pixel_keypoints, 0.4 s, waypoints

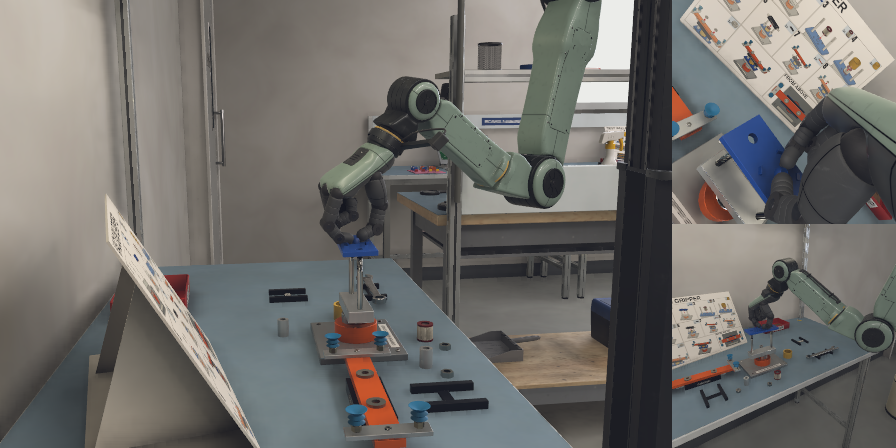R 28 32 1103, 0 96 27, -90 12 -41, 1, tips 23 41 129, 25 67 130, 8 54 76, -14 52 67. Base. Camera 389, -1 -99 -17

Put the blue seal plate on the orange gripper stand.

R517421503520527500512528501t501508496i501494497m500500500r500500500 B500500499
